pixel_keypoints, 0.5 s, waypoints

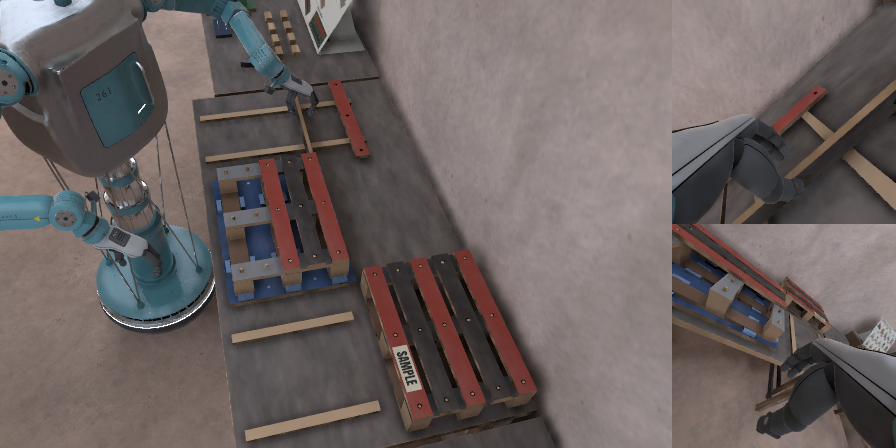R -471 99 1299, -4 62 78, 98 17 -8, 70, tips 15 4 125, 21 89 126, 4 89 125. L -113 -365 1768, -3 66 75, -98 14 -16, 38, tips 15 -20 124, 21 -73 125, 4 -73 125. Base. Camera 1245, 5 -62 -78

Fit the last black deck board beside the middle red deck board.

R292515500288555500321565500t500500500i500500500m500500500 L465297514459345513471343512t500491500i500510500m500508500 B500500500
